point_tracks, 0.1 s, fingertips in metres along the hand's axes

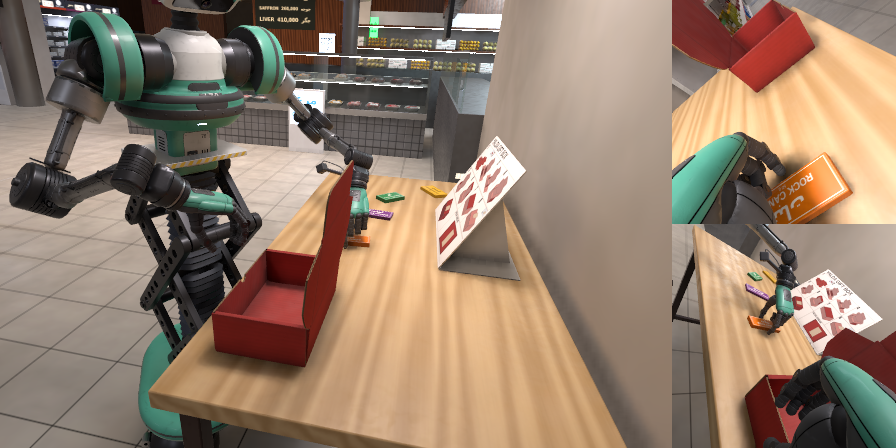R -222 34 806, 12 85 51, 77 -41 49, 31, tips 15 24 124, 21 70 126, 4 70 125, -13 71 122, -27 72 109. L 30 38 1125, -3 92 39, 12 -38 92, 40, tips 15 -8 124, 15 -84 125, 6 -44 74, -10 -40 66, -22 -39 60. Base. Camera 487, 4 -92 -39
0: (204.4, 185.2, 0.744)
1: (210.0, 245.7, 0.793)
2: (233.4, 234.7, 0.818)
3 thumb: (0.015, 0.024, 0.124)
4 index: (0.021, 0.070, 0.126)
5 middle: (0.004, 0.070, 0.125)
6 ring: (-0.013, 0.071, 0.122)
7 little: (-0.027, 0.072, 0.109)
10: (347.7, 195.5, 1.079)
11: (346.8, 232.6, 1.153)
12: (344.7, 241.7, 1.098)
13 thumb: (0.015, -0.008, 0.124)
14 index: (0.015, -0.084, 0.125)
15 middle: (0.006, -0.044, 0.074)
16 ring: (-0.010, -0.040, 0.066)
17 little: (-0.022, -0.039, 0.060)
base: (0.000, 0.000, 0.000)

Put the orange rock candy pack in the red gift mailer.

0: (204.7, 185.6, 0.744)
1: (210.3, 246.0, 0.793)
2: (233.6, 235.1, 0.818)
4 index: (0.021, 0.070, 0.125)
7 little: (-0.028, 0.072, 0.109)
10: (347.6, 197.1, 1.081)
11: (346.6, 233.8, 1.156)
12: (344.6, 243.0, 1.101)
13 thumb: (0.015, -0.010, 0.124)
14 index: (0.015, -0.083, 0.125)
15 middle: (0.006, -0.043, 0.075)
17 little: (-0.021, -0.039, 0.060)
